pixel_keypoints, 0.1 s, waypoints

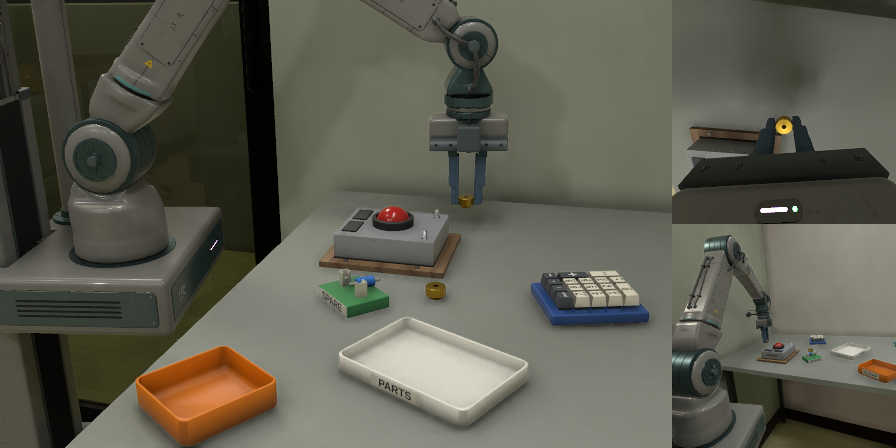R 195 -43 1133, 3 94 33, 99 1 -12, 23. Camera 396, -3 -94 -33

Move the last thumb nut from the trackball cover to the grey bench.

R632350507619466508641467505
